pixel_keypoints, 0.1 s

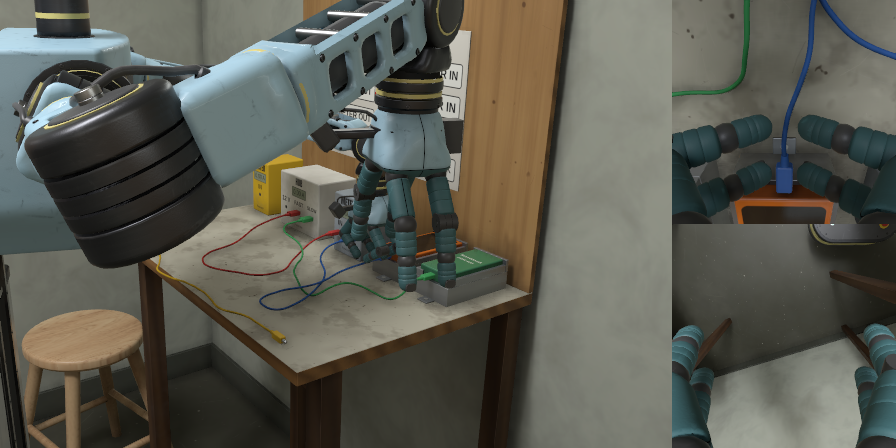R 60 23 684, -3 95 32, -29 -31 90, 112, tips 19 -66 131, 19 66 131, -19 66 131, -19 -66 131. L 62 72 1313, -3 96 29, -58 -26 77, 15, tips 19 16 109, 19 -15 108, -19 -16 108, -19 17 108. Base. Camera 520, 2 -95 -32

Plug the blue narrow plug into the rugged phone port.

R569349500590574500539503500 L518437492508529494522538489t500504501i500496501m500497501r500502501 B500500500
